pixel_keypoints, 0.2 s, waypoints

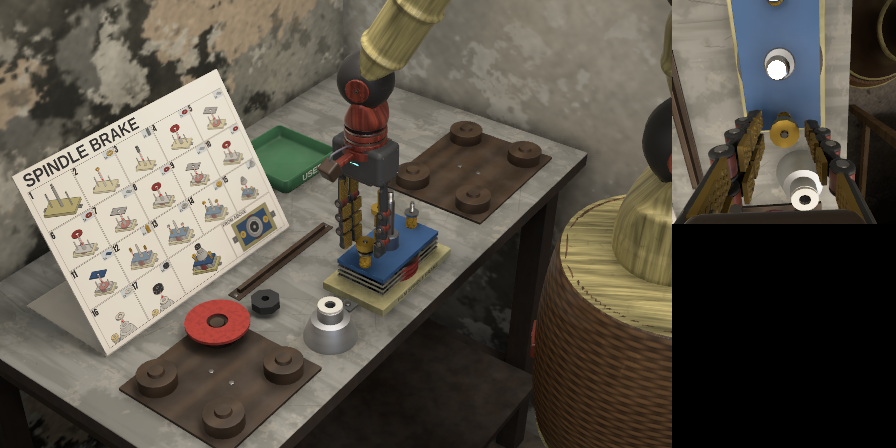R 45 22 1619, 1 81 58, 78 36 -52, 43. Base. Camera 1072, -1 -81 -58

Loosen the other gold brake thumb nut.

R528423500523510499533530501 B500500500
